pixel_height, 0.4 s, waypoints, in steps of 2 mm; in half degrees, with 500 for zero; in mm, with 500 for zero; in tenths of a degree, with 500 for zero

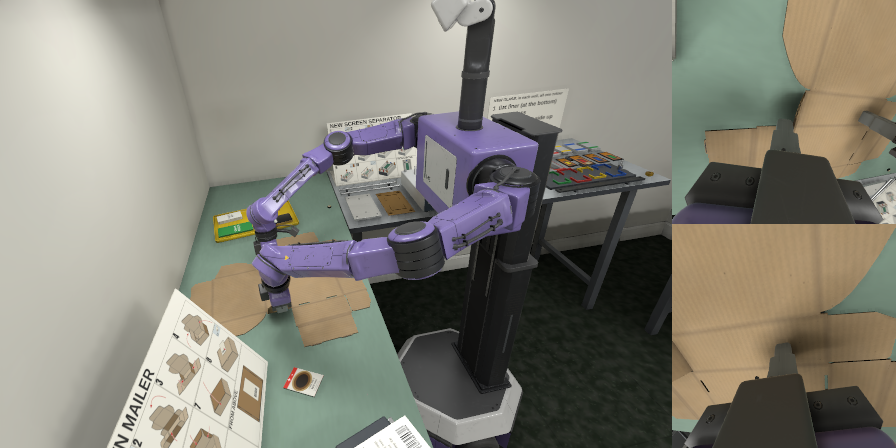R -257 740 964, 4 99 -13, -27 13 95, 0. L -198 696 747, -8 95 31, -26 -32 91, 0. Base. Camera 1555, -4 51 86, 100 7 0

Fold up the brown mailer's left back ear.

R274272405499500499500 L277292425499500500500
